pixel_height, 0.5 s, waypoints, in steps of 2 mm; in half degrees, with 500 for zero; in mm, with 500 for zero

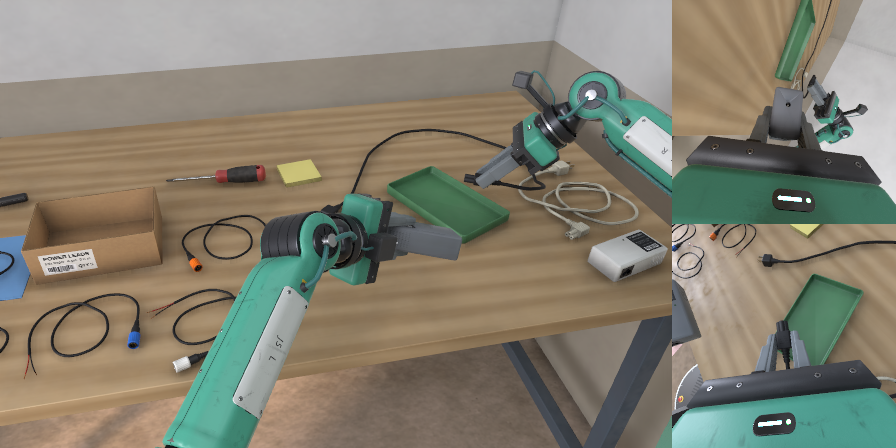R 251 503 808, -67 74 11, 25 7 97, 21. L 92 493 633, 65 43 63, 20 -89 40, 35. Camera 1417, 0 60 80, 100 1 0

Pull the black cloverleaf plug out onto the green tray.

R477194427507506495479 L401234462500500500465
